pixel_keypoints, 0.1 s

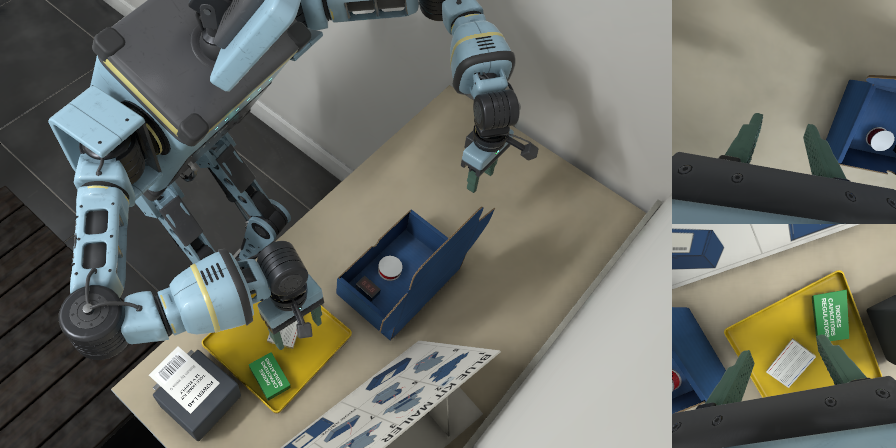R -74 206 1299, 8 63 77, -82 48 -31, 76. L 311 -99 1450, 4 56 83, -68 62 -39, 50. Base. Camera 1330, 3 -52 -86

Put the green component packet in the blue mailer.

R428640483459671484415709484 L651375500633444500652416500 B500500500
